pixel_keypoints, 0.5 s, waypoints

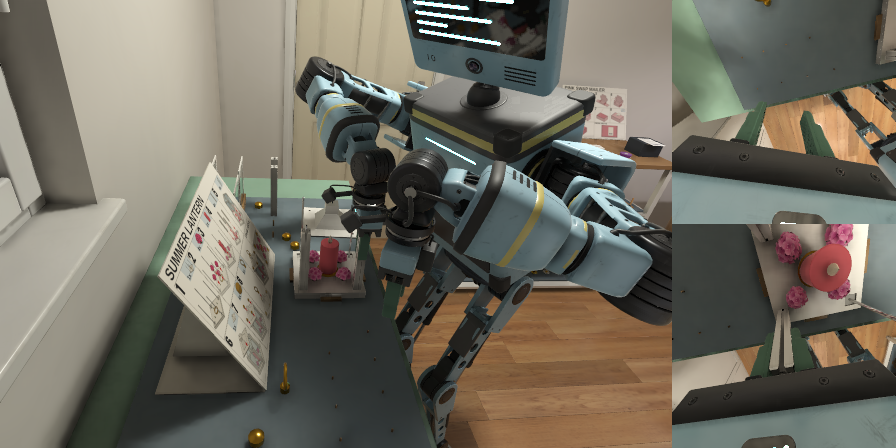R 58 62 918, -8 86 51, -12 -52 85, 20. L 92 120 640, -8 86 51, 35 -45 82, 47. Base. Camera 1514, 8 -86 -51

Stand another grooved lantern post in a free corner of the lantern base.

R531463493527543486523522501 L570516500 B500500500
